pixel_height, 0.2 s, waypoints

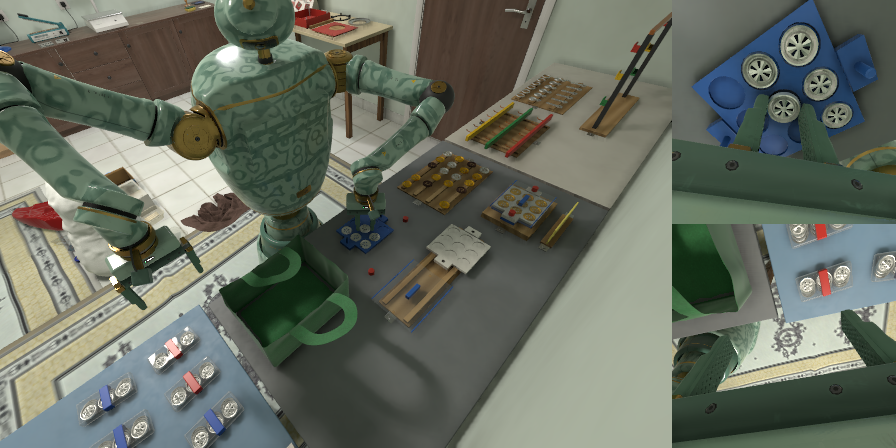R -367 526 343, 0 100 0, -73 0 -68, 110. L 51 721 662, -1 100 0, -100 -1 4, 33. Base. Camera 741, -4 73 68, 100 6 0

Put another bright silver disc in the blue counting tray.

R169283215 L364226015500500500496
